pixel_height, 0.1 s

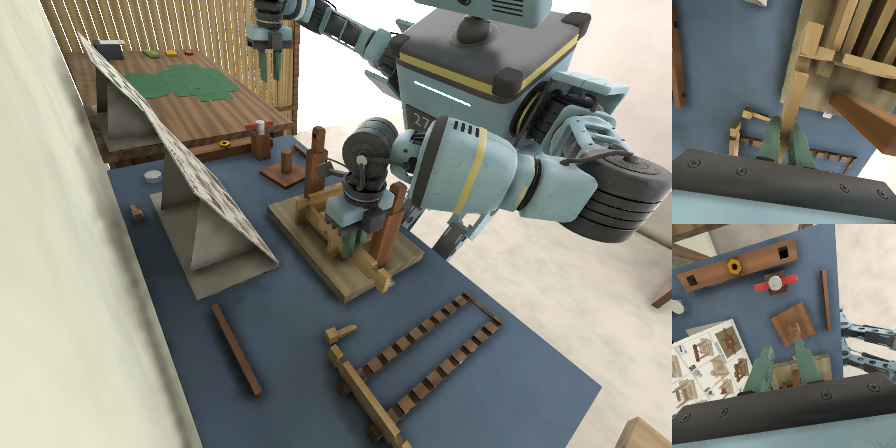R -159 269 938, -1 100 -1, 81 1 59, 28. L 76 406 409, 1 100 0, 80 -1 59, 11. Base. Camera 567, 7 65 76, 99 -11 0

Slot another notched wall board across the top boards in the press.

R269075298 L342230160500500500489
